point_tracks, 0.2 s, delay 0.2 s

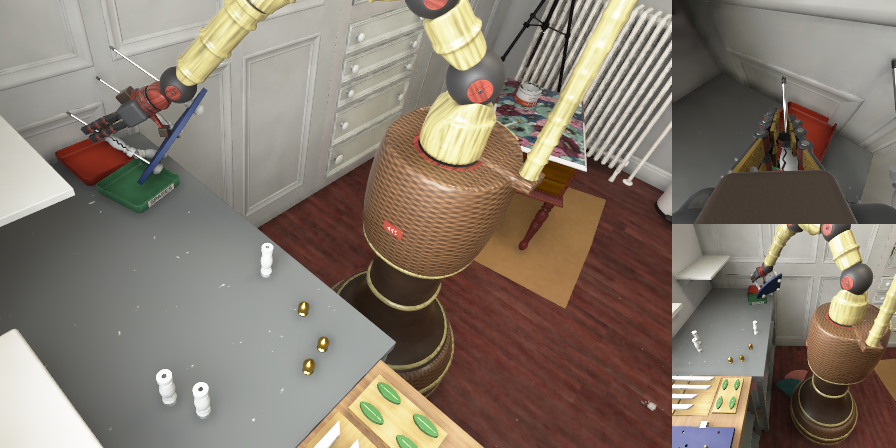R -607 -237 1168, -88 30 36, 7 -67 73, 12. Base. Camera 1628, 14 -70 -70
0: (128.5, 110.6, 1.124)
1: (91.2, 132.5, 1.156)
2: (97.1, 125.7, 1.179)
base: (0.000, 0.000, 0.000)

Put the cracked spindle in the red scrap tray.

0: (134.3, 108.6, 1.118)
1: (95.2, 126.9, 1.149)
2: (98.7, 122.6, 1.164)
